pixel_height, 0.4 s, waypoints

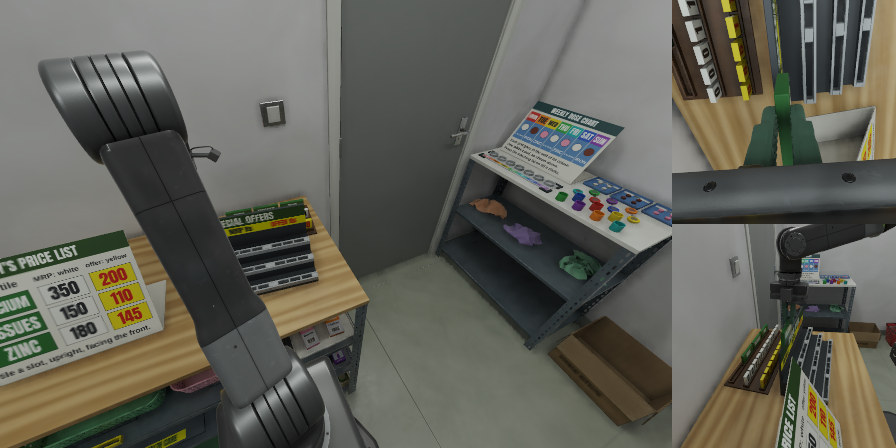R -402 456 608, -6 100 0, 29 2 -96, 11. Base. Camera 733, 0 66 75, 100 0 0

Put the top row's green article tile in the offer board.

R203234186499500499489 B500500500
